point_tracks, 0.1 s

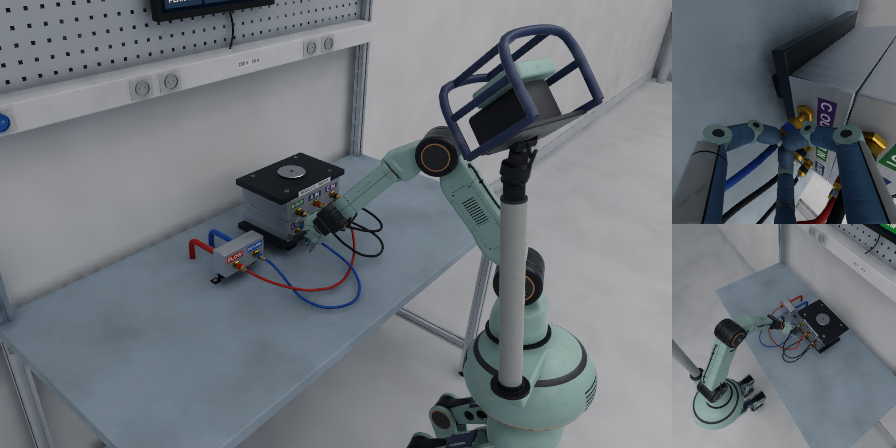R -87 36 1791, -33 23 92, 12 -95 28, 6, tips 0 -13 133, 7 4 128, -10 8 134. Base. Camera 1009, 4 -86 -51
0: (318.7, 226.0, 1.681)
1: (306.6, 238.6, 1.788)
2: (307.8, 230.6, 1.795)
3: (0.000, -0.013, 0.133)
4: (0.007, 0.004, 0.128)
5: (-0.010, 0.008, 0.134)
base: (0.000, 0.000, 0.000)

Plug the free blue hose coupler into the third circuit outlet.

0: (318.4, 225.5, 1.683)
1: (306.5, 237.3, 1.790)
2: (307.3, 231.1, 1.796)
3: (0.000, -0.005, 0.128)
5: (-0.002, 0.002, 0.127)
